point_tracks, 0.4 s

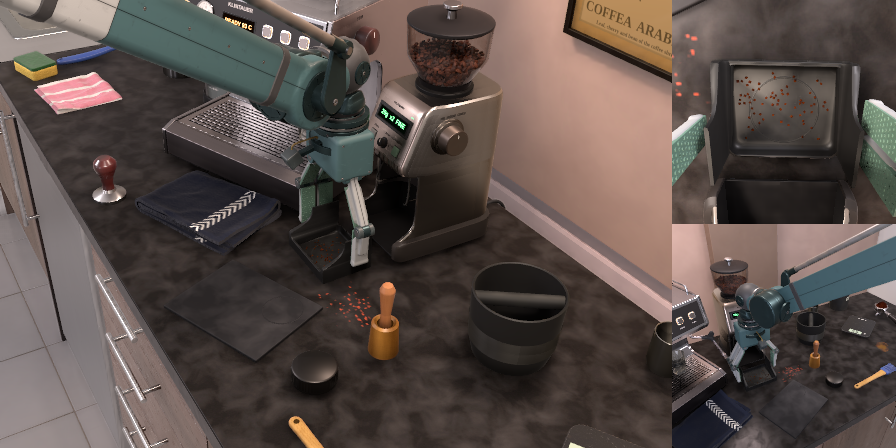R 1 18 1374, -2 83 56, -48 -50 72, 138. Camera 830, 2 -83 -56
0: (337.5, 172.1, 1.306)
1: (359.5, 259.0, 1.317)
2: (314.0, 210.5, 1.430)

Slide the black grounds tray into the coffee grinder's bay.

0: (323.5, 178.1, 1.298)
1: (350.4, 263.8, 1.312)
2: (305.8, 214.6, 1.426)
